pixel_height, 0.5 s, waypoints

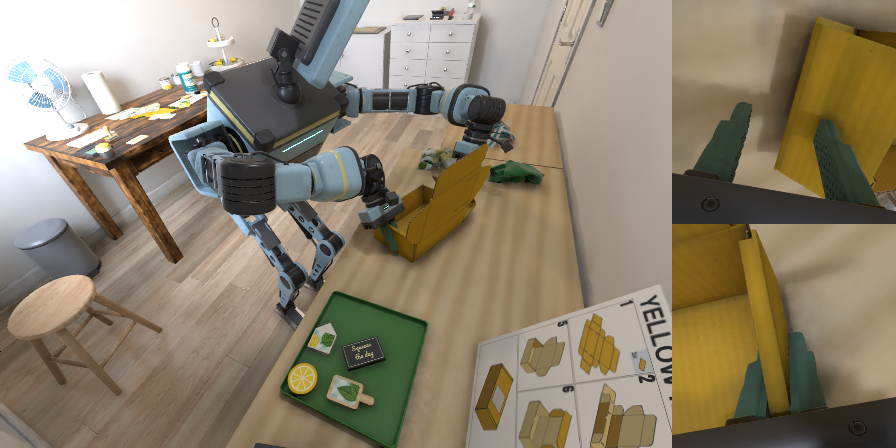R 115 569 558, 35 83 -43, -77 0 -64, 9. L 329 525 758, -24 94 -24, -72 -34 -61, 48. Base. Camera 594, -5 66 75, 100 7 0

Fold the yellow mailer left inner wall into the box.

R396245019497500498491 L448186082487494489501 B500500500
